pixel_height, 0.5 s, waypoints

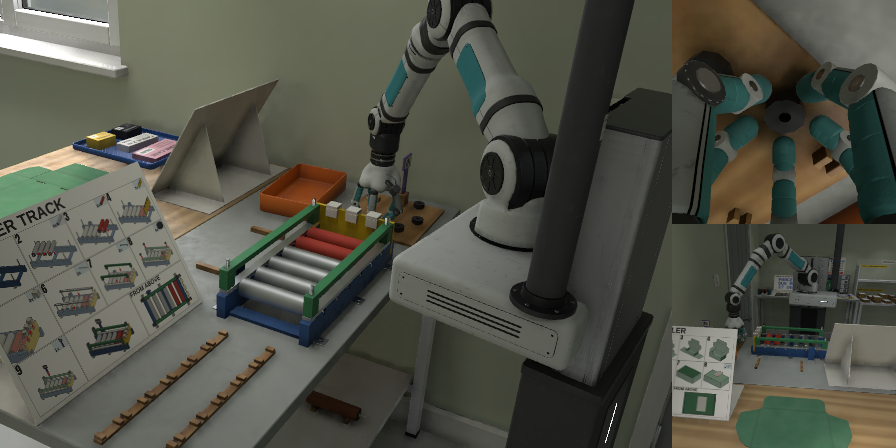R 153 725 1605, 0 100 0, -79 0 62, 39, tips 0 -27 147, 26 -9 147, 16 22 147, -16 22 147, -26 -9 147. Base. Camera 756, 3 42 91, 100 -7 0

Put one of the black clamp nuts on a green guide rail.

R375220026500500500498t500502500i498501500m499498500r501499500l502501500 B500500500
